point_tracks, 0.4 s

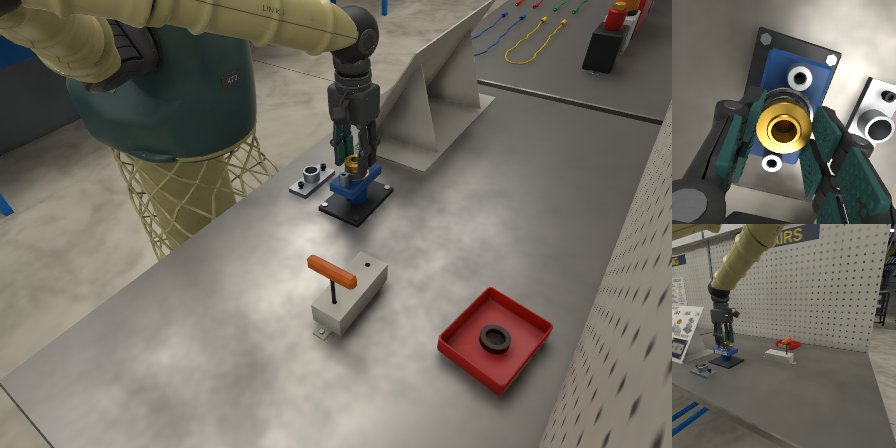R 38 -132 863, 5 74 67, -80 -37 47, 40. Base. Camera 1458, -6 -74 -67
0: (352.8, 98.4, 0.783)
1: (367.4, 160.0, 0.849)
2: (341.9, 150.9, 0.877)
base: (0.000, 0.000, 0.000)

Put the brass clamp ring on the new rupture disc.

0: (352.6, 99.1, 0.785)
1: (365.1, 159.8, 0.853)
2: (343.7, 152.2, 0.877)
